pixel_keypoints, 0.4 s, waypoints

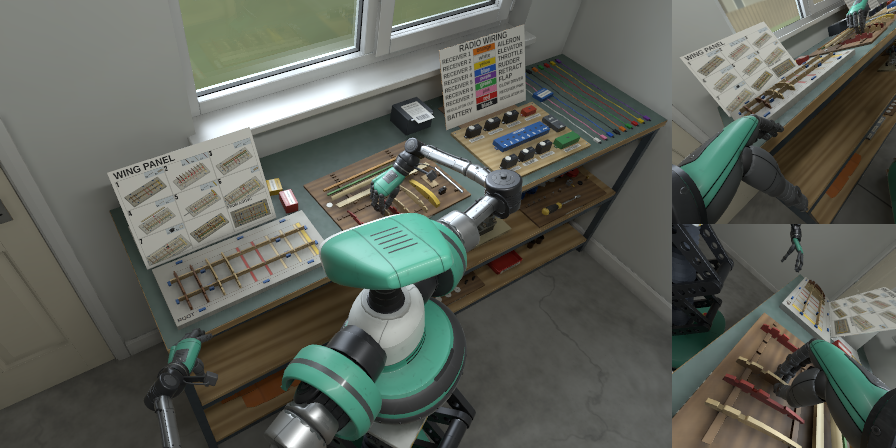R 151 -50 1674, -10 70 71, -82 35 -46, 1, tips 15 37 125, 24 54 126, 7 53 126, -10 40 66, -21 39 60. L -331 345 1326, 19 42 89, 10 89 -44, 96, tips 15 12 123, 21 -106 124, 4 -106 125, -13 -107 122, -28 -104 102. Base. Camera 2106, 4 -66 -75

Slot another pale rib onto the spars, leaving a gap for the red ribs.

R553429495547471494545473497t502516494i499494497m498493495r500500496l501501496 L350685500 B500500500
